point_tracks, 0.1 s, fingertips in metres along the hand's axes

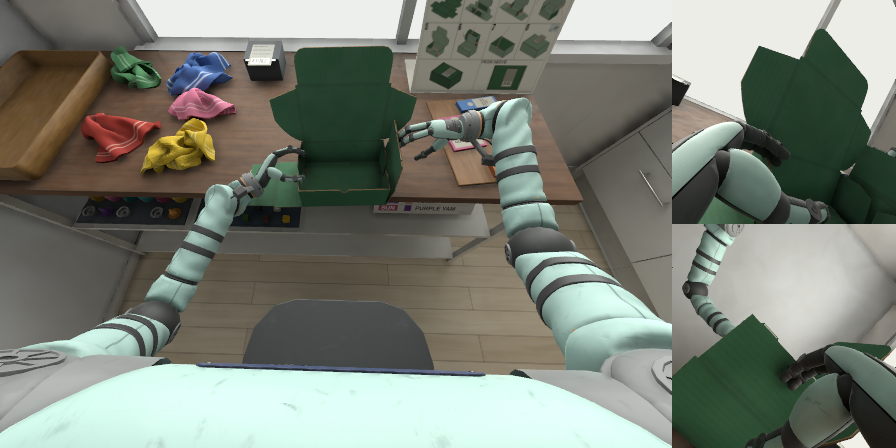R 179 -178 542, -64 33 70, -77 -25 -59, 62, tips 13 2 105, 18 77 105, 4 77 105. L -89 -147 569, 99 3 13, -1 99 -17, 56, tips 22 -6 105, 18 -74 106, 5 -75 105. Base. Head 2 55. Camera 1294, -1 -41 -91
0: (459.7, 116.7, 0.458)
1: (418.3, 156.5, 0.566)
2: (398.7, 141.6, 0.518)
3 thumb: (0.013, 0.002, 0.105)
4 index: (0.018, 0.077, 0.105)
5 middle: (0.004, 0.077, 0.105)
10: (251.0, 162.0, 0.554)
11: (299.5, 179.4, 0.563)
12: (300.6, 151.3, 0.576)
13 thumb: (0.022, -0.006, 0.105)
14 index: (0.018, -0.074, 0.106)
15 middle: (0.005, -0.075, 0.105)
base: (0.000, 0.000, 0.000)
head: (0.028, 0.967)

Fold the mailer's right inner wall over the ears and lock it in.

0: (443.2, 117.5, 0.466)
1: (405.2, 156.6, 0.574)
2: (384.8, 141.6, 0.525)
5 middle: (0.004, 0.078, 0.105)
10: (251.6, 162.9, 0.558)
11: (299.8, 180.4, 0.567)
12: (300.8, 152.0, 0.580)
13 thumb: (0.013, -0.005, 0.105)
14 index: (0.018, -0.073, 0.106)
15 middle: (0.003, -0.074, 0.105)
